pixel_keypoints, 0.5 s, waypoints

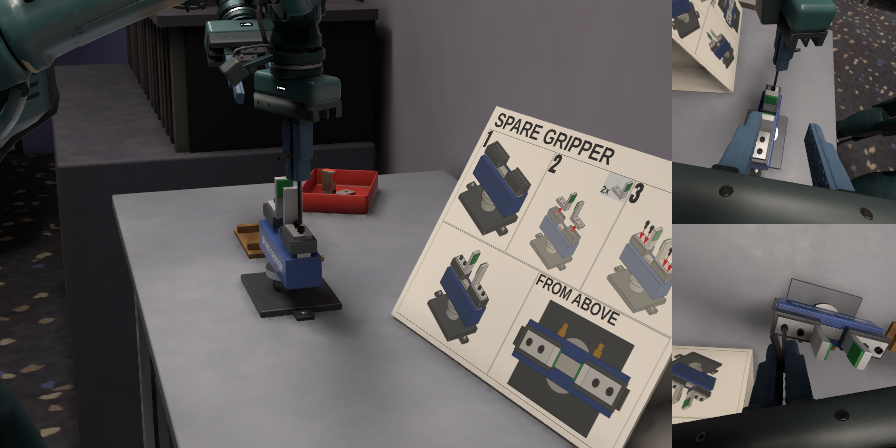R -47 -67 1298, 0 95 32, -69 -23 69, 5. L -106 -181 1422, 22 80 -56, -96 9 -26, 42. Base. Camera 541, 0 -95 -31

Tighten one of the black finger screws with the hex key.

R462275500471416509456418491 L407211500 B500500500
